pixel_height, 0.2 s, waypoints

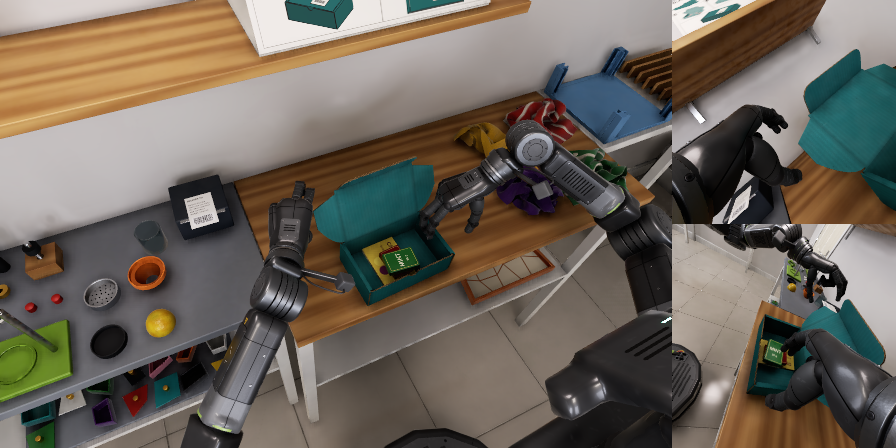R 242 707 506, -8 98 -17, -98 -10 -17, 74, tips 15 3 125, 24 91 125, 7 92 125, -10 41 66, -22 39 60. L -51 666 509, 5 72 69, -5 69 -72, 70, tips 15 -4 125, 24 -89 126, 6 -89 126, -10 -40 66, -21 -39 59. Base. Camera 833, 1 81 59, 100 -1 0

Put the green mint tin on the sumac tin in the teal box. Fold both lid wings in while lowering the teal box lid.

R454213137505515511495t500504500i500497500m500497500r500500499l500500500 L305210167500500500501t500500500i500500500m500500500r500500499l500500500 B500500500
